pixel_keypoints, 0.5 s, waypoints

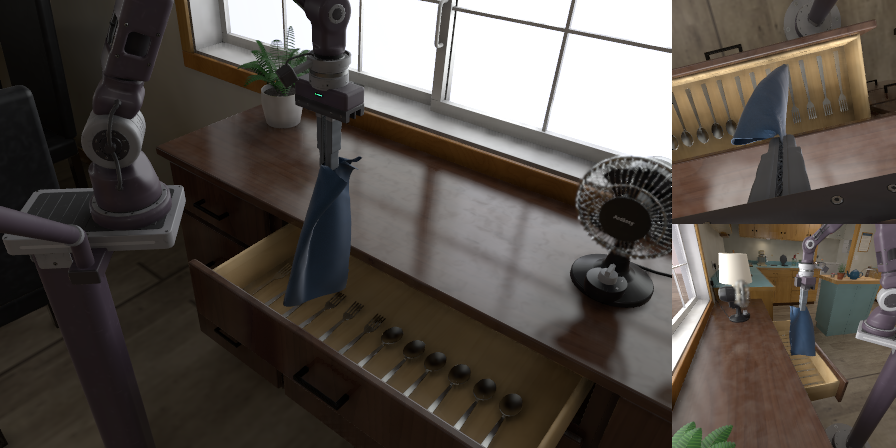R -12 -109 989, -1 82 57, -76 -38 53, 2. Camera 856, 0 -82 -57

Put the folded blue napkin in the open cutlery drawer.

R491347528495441527488437524
